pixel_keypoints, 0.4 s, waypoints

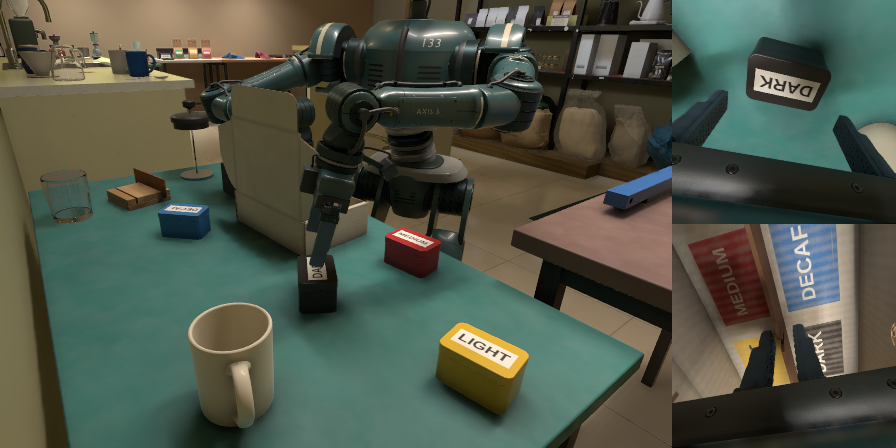R -84 -36 946, -1 92 40, 73 -26 63, 20. L -32 25 661, -26 89 36, 10 40 -91, 110. Base. Camera 397, 2 -92 -40

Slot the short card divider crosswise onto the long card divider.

R458368490452451490466446491 B500500500
